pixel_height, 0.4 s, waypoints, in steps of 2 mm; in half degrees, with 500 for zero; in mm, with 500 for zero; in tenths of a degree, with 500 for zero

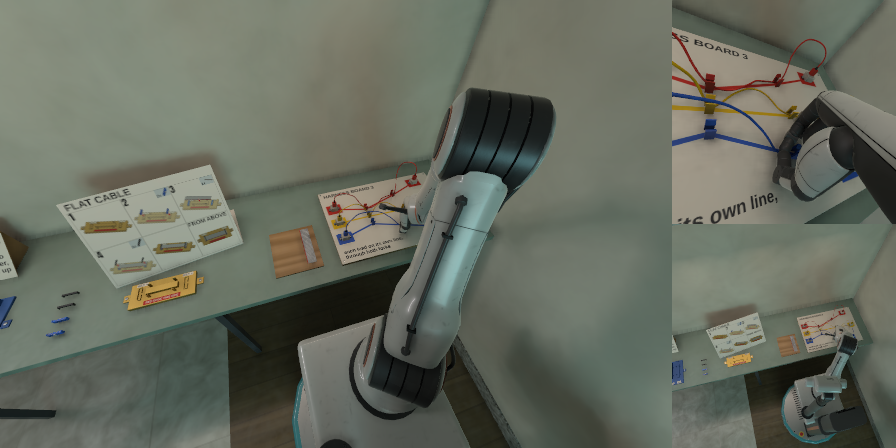R 262 769 596, -3 100 2, 34 0 94, 0, tips 24 59 156, 26 75 158, 9 64 89, -14 61 79, -31 59 72. Base. Camera 1580, 0 78 62, 100 0 0

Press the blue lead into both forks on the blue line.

R400224408501493500500t501509495i502491495m500499501r500500500l501500500 B500500500
